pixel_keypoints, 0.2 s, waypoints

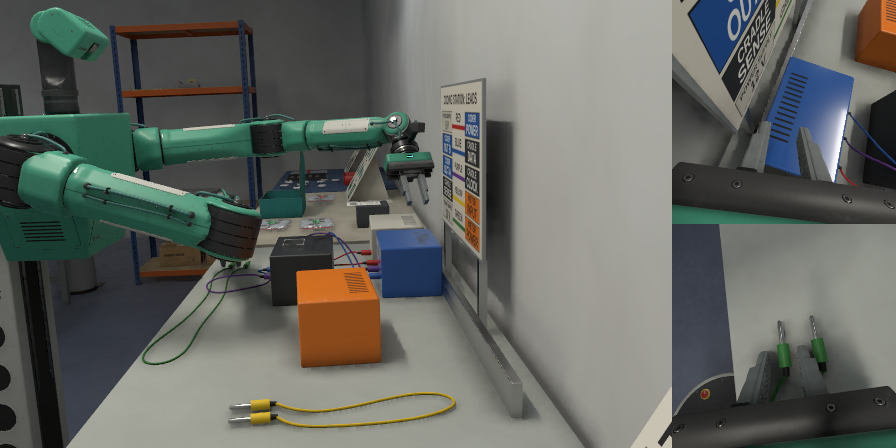R -276 97 1662, 7 66 75, 100 -3 -7, 30. L 191 -59 1489, 15 85 -50, -98 8 -16, 30. Base. Camera 1210, -4 -98 -18

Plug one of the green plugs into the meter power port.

R386512501385557501404557501 L570399499569461500590460500 B501501500
